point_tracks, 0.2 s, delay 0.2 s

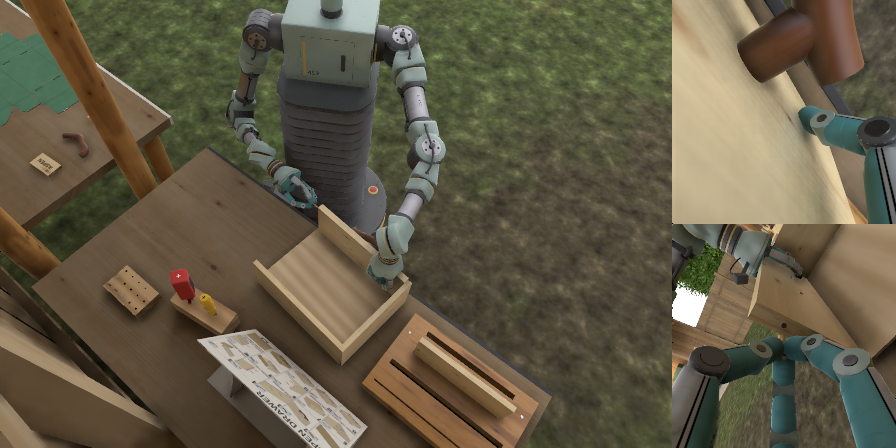R -79 -70 1515, 70 66 -28, -9 47 88, 1, tips 0 -9 145, 7 4 146, -8 4 146. L 142 166 1447, -2 52 85, 71 -60 38, 10, tips 0 20 145, 4 -8 141, -5 -9 140. Base. Camera 2141, 2 -52 -86
0: (284.8, 177.0, 1.549)
1: (310.1, 199.3, 1.506)
2: (309.9, 202.6, 1.524)
3: (0.000, -0.009, 0.145)
4: (0.007, 0.004, 0.146)
5: (-0.008, 0.004, 0.146)
10: (386.4, 259.9, 1.344)
11: (385.4, 274.8, 1.452)
12: (378.7, 281.2, 1.441)
13: (0.000, 0.020, 0.145)
14: (0.004, -0.008, 0.141)
15: (-0.005, -0.009, 0.140)
base: (0.000, 0.000, 0.000)

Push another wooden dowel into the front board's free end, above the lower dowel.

0: (285.9, 178.9, 1.547)
1: (311.3, 201.4, 1.504)
2: (311.1, 204.5, 1.522)
3: (0.000, -0.001, 0.141)
4: (-0.003, -0.001, 0.141)
5: (0.002, -0.001, 0.141)
10: (385.7, 262.0, 1.358)
11: (388.4, 273.1, 1.472)
12: (374.5, 286.3, 1.449)
13: (0.000, -0.024, 0.111)
14: (-0.029, 0.017, 0.097)
15: (0.028, 0.016, 0.099)
